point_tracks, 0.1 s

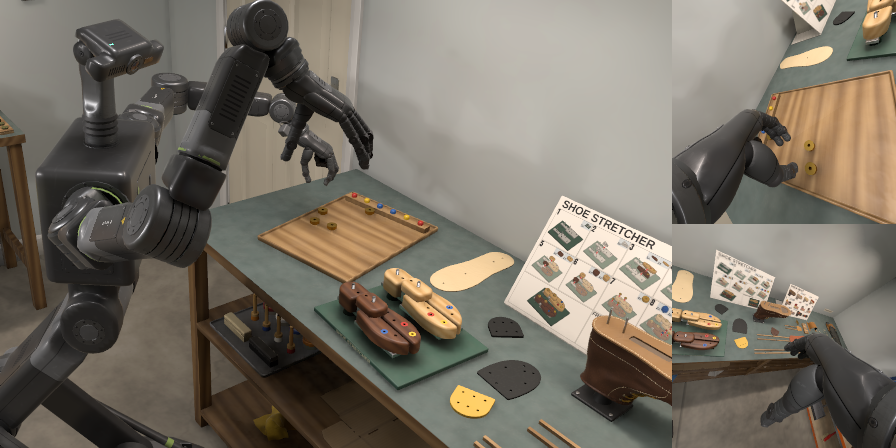R -17 -106 1135, -6 88 47, 100 3 7, 96, tips 15 -12 123, 21 106 124, 4 106 125, -13 107 122, -28 104 102. L -52 -126 2057, -5 88 46, -100 -8 3, 35, tips 15 -22 125, 24 -72 125, 6 -72 125, -10 -40 67, -22 -39 60. Base. Camera 1022, 6 -88 -47
0: (327.8, 78.5, 1.078)
1: (286.2, 152.9, 1.131)
2: (361.2, 155.4, 1.139)
3: (0.015, -0.012, 0.123)
4: (0.021, 0.106, 0.124)
5: (0.004, 0.106, 0.125)
6: (-0.013, 0.107, 0.122)
7: (-0.028, 0.104, 0.102)
10: (318.5, 137.8, 2.001)
11: (306.9, 177.3, 2.058)
12: (326.3, 178.8, 2.056)
13: (0.015, -0.022, 0.125)
14: (0.024, -0.072, 0.125)
15: (0.006, -0.072, 0.125)
16: (-0.010, -0.040, 0.067)
17: (-0.022, -0.039, 0.060)
base: (0.000, 0.000, 0.000)

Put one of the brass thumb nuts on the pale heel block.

0: (327.9, 78.6, 1.078)
1: (286.3, 152.9, 1.131)
2: (361.2, 155.4, 1.139)
10: (321.1, 136.1, 2.049)
11: (310.0, 175.8, 2.099)
12: (328.4, 174.6, 2.113)
14: (0.024, -0.071, 0.126)
15: (0.007, -0.071, 0.126)
16: (-0.010, -0.040, 0.066)
17: (-0.021, -0.039, 0.059)
